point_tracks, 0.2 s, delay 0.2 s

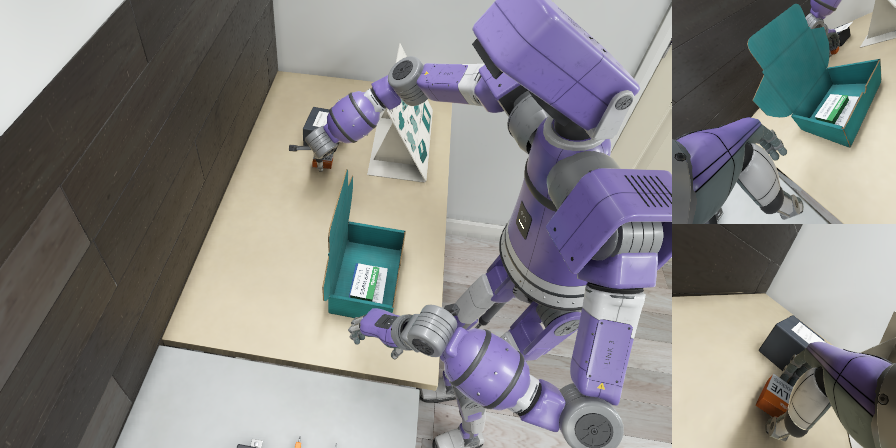R -44 -204 1661, 0 55 84, 11 -83 54, 51, tips 15 11 124, 21 77 125, 4 77 125, -12 78 121. L 92 251 1118, -2 65 76, 77 50 -40, 62, tips 15 -8 125, 21 -85 126, 4 -86 125, -13 -86 122. Base. Camera 1147, 1 -65 -76
0: (320.3, 131.6, 1.560)
1: (319.6, 166.7, 1.642)
2: (322.4, 149.4, 1.680)
3: (0.015, 0.011, 0.124)
4: (0.021, 0.077, 0.125)
5: (0.004, 0.077, 0.125)
6: (-0.012, 0.078, 0.121)
10: (383.9, 312.2, 1.026)
11: (394.6, 353.3, 1.101)
12: (363.4, 330.3, 1.134)
13: (0.015, -0.008, 0.125)
14: (0.021, -0.085, 0.126)
15: (0.004, -0.086, 0.125)
16: (-0.013, -0.086, 0.122)
base: (0.000, 0.000, 0.000)

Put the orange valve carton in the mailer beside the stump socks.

0: (320.6, 132.5, 1.565)
1: (320.5, 164.4, 1.653)
2: (322.3, 152.8, 1.678)
3: (0.015, 0.019, 0.124)
4: (0.021, 0.071, 0.125)
5: (0.004, 0.072, 0.125)
6: (-0.012, 0.070, 0.121)
10: (383.5, 311.8, 1.027)
11: (394.2, 352.9, 1.102)
12: (363.1, 330.0, 1.135)
13: (0.015, -0.008, 0.124)
